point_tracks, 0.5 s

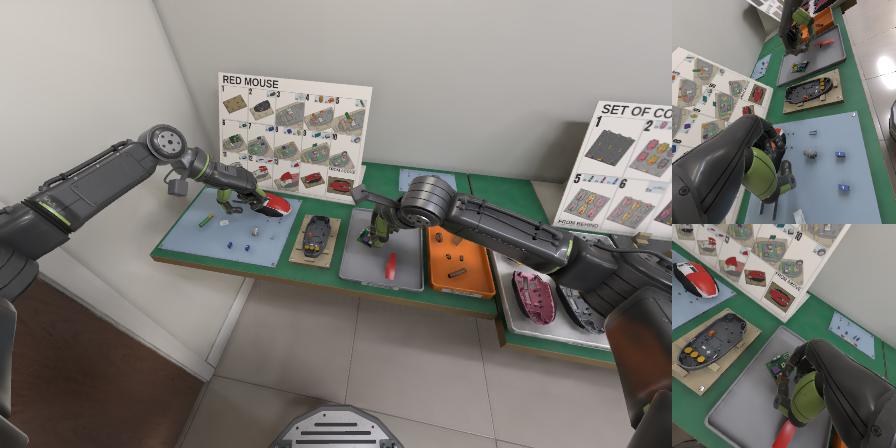R 86 36 618, -23 73 65, 4 -65 75, 1, tips 17 35 106, 19 58 108, 6 44 67, -10 41 60, -22 41 55. L -215 -31 651, 0 66 75, -94 25 -22, 7, tips 17 -31 107, 18 -63 108, 6 -43 74, -10 -40 66, -21 -39 59. Base. Head 0 48. Camera 523, 0 -67 -74
0: (391.0, 197.4, 0.540)
1: (372.2, 241.6, 0.610)
2: (371.7, 235.3, 0.626)
3: (0.017, 0.035, 0.106)
4: (0.019, 0.058, 0.108)
5: (0.006, 0.044, 0.067)
6: (-0.010, 0.041, 0.060)
7: (-0.022, 0.041, 0.055)
10: (232.4, 170.6, 0.561)
11: (241.0, 211.8, 0.648)
12: (252.4, 209.1, 0.654)
13: (0.017, -0.031, 0.107)
14: (0.018, -0.063, 0.108)
15: (0.006, -0.043, 0.074)
16: (-0.010, -0.040, 0.066)
17: (-0.021, -0.039, 0.059)
base: (0.000, 0.000, 0.000)
head: (-0.002, 0.836)

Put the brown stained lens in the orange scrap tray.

0: (449.2, 202.9, 0.529)
1: (424.8, 248.3, 0.597)
2: (422.0, 242.0, 0.612)
3: (0.018, 0.038, 0.104)
4: (0.019, 0.055, 0.106)
6: (-0.010, 0.041, 0.059)
7: (-0.021, 0.041, 0.055)
10: (232.6, 170.6, 0.561)
11: (241.1, 211.8, 0.648)
12: (252.5, 209.1, 0.654)
13: (0.017, -0.030, 0.106)
16: (-0.011, -0.040, 0.066)
head: (-0.005, 0.834)
